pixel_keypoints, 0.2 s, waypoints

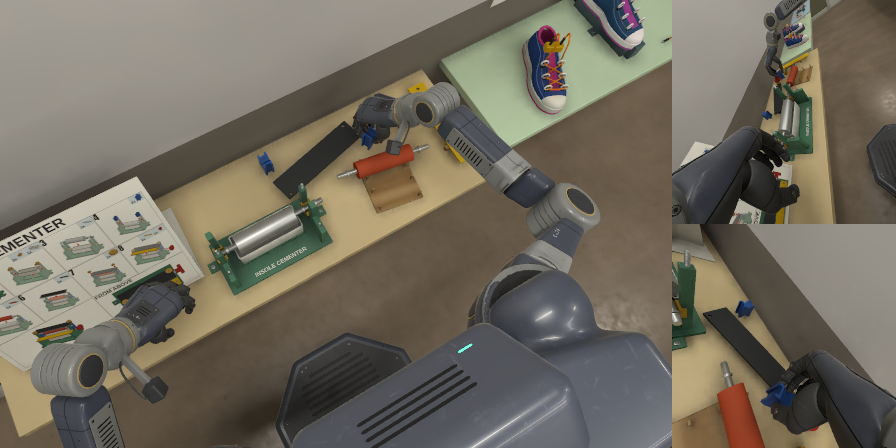R 78 -203 1103, -2 32 95, -85 -51 15, 17, tips 16 31 124, 21 63 125, 4 62 126, -13 58 122, -27 58 109. L -282 170 851, -3 32 95, -50 82 -29, 34, tips 15 -22 125, 21 -71 126, 4 -71 126, -12 -72 122, -27 -74 109. Base. Camera 1908, 2 -32 -95

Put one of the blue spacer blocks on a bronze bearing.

R529333473529378477520372474t501516495i500490497m500493498r500499499l500500500 L319626500333661500350622500t500500500i500500500m500500500r500500500l500500500
